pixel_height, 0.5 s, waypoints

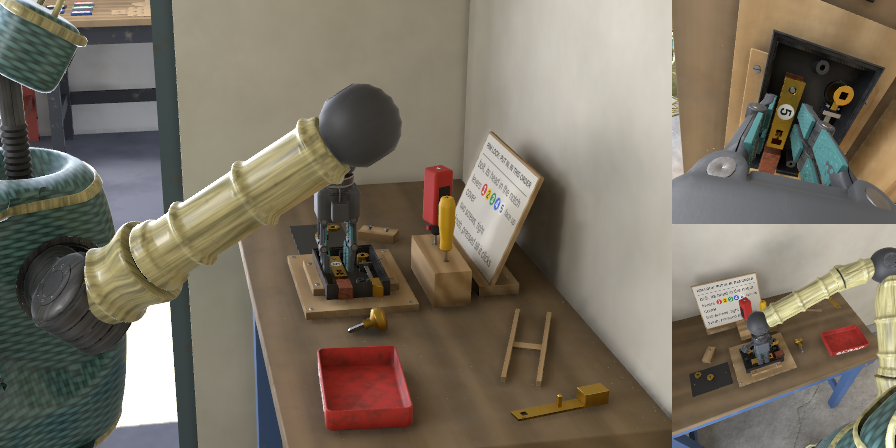R -1 795 1878, 0 100 0, 99 0 16, 31. Base. Camera 852, 0 36 93, 100 0 0

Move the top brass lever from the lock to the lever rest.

R336256062500499500491 B500500500
